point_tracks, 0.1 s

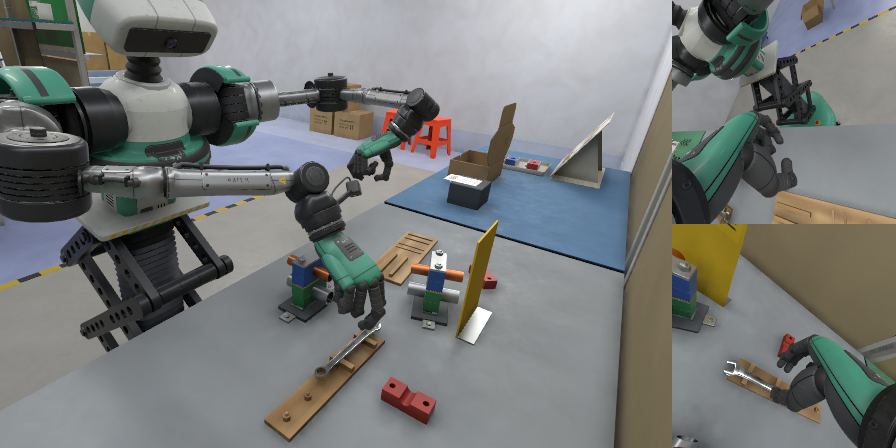R 30 143 633, -7 90 42, 77 32 -56, 30, tips 15 24 125, 24 70 126, 7 69 126, -10 40 66, -22 39 59. L 82 -104 980, -6 91 41, 100 6 0, 13, tips 17 -27 107, 17 -67 108, 7 -44 74, -10 -40 66, -22 -39 60. Base. Camera 483, 6 -91 -42
0: (361.1, 246.4, 0.582)
1: (341.5, 305.1, 0.647)
2: (366.3, 319.0, 0.619)
3: (0.015, 0.024, 0.125)
4: (0.024, 0.070, 0.126)
5: (0.007, 0.069, 0.126)
6: (-0.010, 0.040, 0.066)
7: (-0.022, 0.039, 0.059)
10: (372.3, 133.2, 0.931)
11: (374.3, 181.8, 0.980)
12: (361.1, 181.0, 0.980)
13: (0.017, -0.027, 0.107)
14: (0.017, -0.067, 0.108)
15: (0.007, -0.044, 0.074)
16: (-0.010, -0.040, 0.066)
17: (-0.022, -0.039, 0.060)
base: (0.000, 0.000, 0.000)

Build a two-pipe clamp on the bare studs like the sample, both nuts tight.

0: (361.0, 242.6, 0.579)
1: (341.3, 301.9, 0.644)
2: (365.9, 315.6, 0.616)
4: (0.023, 0.070, 0.126)
6: (-0.010, 0.041, 0.066)
7: (-0.021, 0.039, 0.059)
10: (372.2, 133.4, 0.931)
11: (374.1, 182.0, 0.980)
12: (361.1, 181.2, 0.980)
13: (0.018, -0.028, 0.107)
14: (0.018, -0.067, 0.108)
17: (-0.021, -0.039, 0.060)
